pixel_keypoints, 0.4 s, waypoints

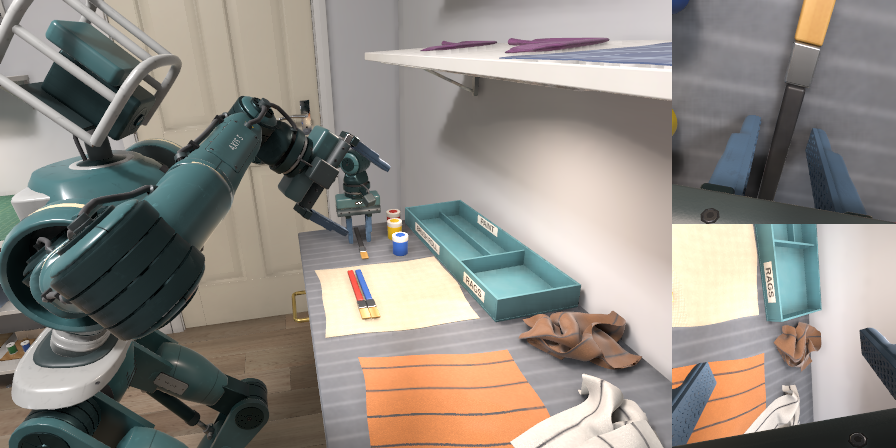R 39 -43 681, 75 43 51, 54 -84 -9, 110. L 63 36 1144, 8 92 39, -99 10 -5, 36. Base. Camera 498, -7 -92 -39

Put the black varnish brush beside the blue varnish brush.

R464402500 L520457501512522501533519501 B500500500
